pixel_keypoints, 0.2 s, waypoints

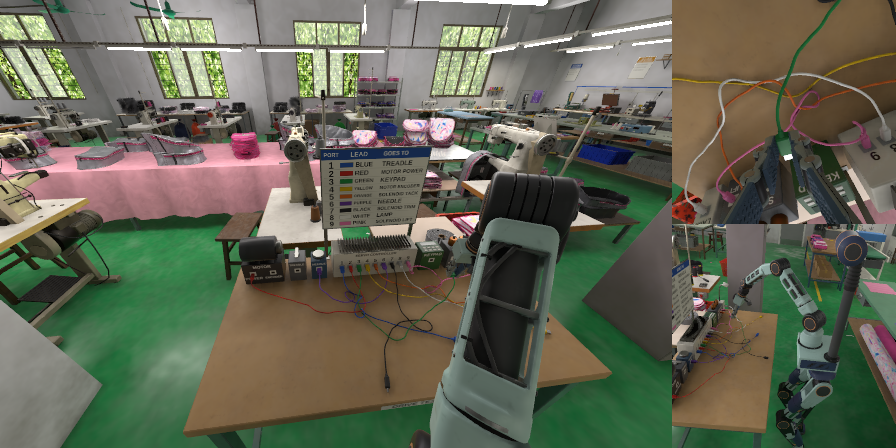R 439 180 835, 4 61 79, -99 -6 9, 17. Base. Head -6 32. Camera 722, 0 -85 -53

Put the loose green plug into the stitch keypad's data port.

R621540557609563554604563549 B500500500 E500499
